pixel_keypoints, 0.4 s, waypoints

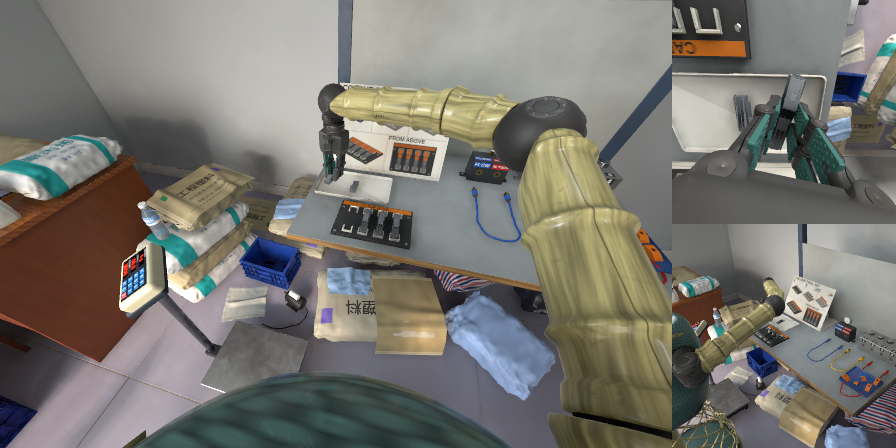R -5 -178 859, 1 70 72, -86 -37 36, 19. Head 13 45. Camera 546, 0 -71 -70

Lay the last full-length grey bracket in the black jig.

R500378476501429479498426477
